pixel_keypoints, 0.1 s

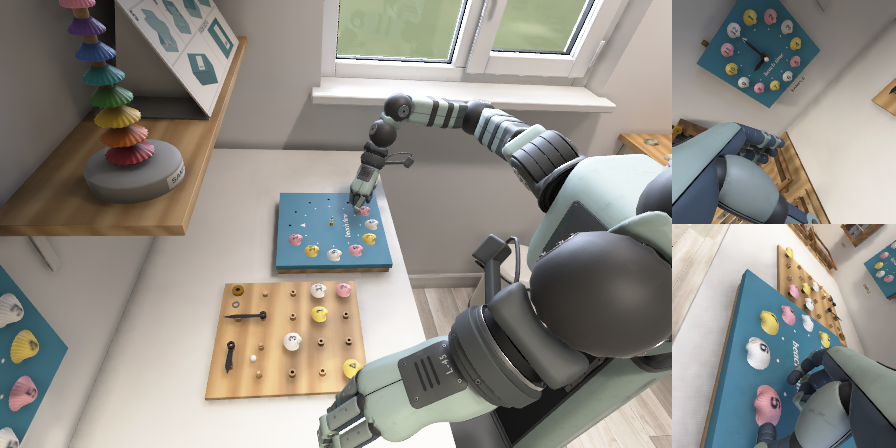R 72 -40 987, -7 74 67, -48 56 -67, 29, tips 13 10 91, 13 68 92, 5 37 62, -8 34 55. L 43 169 322, -6 74 67, 98 -8 18, 81, tips 13 10 103, 18 -89 104, 3 -89 105, -11 -90 102. Base. Camera 672, 7 -74 -67

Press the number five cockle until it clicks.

R530420489530469493520486487t500500500i500500500m500500500r500500499 L576681500601772500492803500 B500500500
